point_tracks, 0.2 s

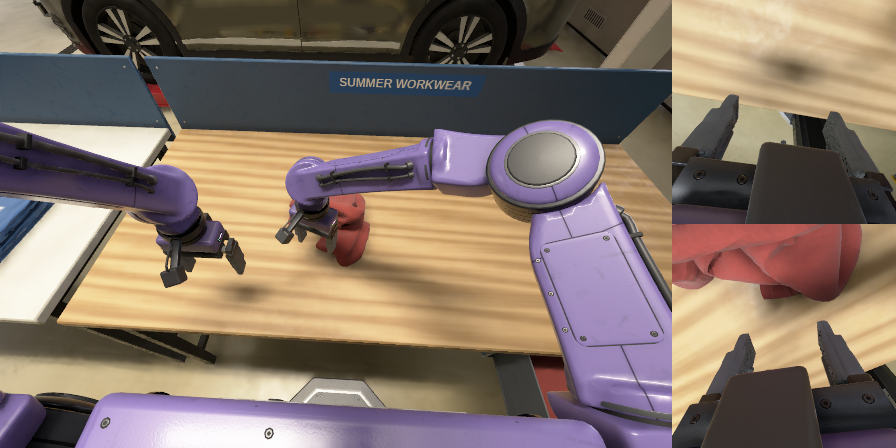R -47 43 660, 0 59 81, 91 34 -25, 70. L -244 82 542, 0 58 81, 100 4 -3, 94. Base. Head 3 54. Camera 1471, 0 -58 -81
0: (312.2, 209.7, 0.563)
1: (299.8, 234.0, 0.672)
2: (332.2, 247.1, 0.649)
10: (187.5, 230.4, 0.445)
11: (241.9, 265.0, 0.540)
12: (186.2, 262.4, 0.544)
base: (0.000, 0.000, 0.000)
head: (0.050, 0.949)

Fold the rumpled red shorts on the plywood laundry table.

0: (306.9, 208.6, 0.576)
1: (295.8, 231.8, 0.686)
2: (327.0, 245.3, 0.662)
10: (187.3, 230.3, 0.445)
11: (241.8, 265.0, 0.541)
12: (186.1, 262.4, 0.544)
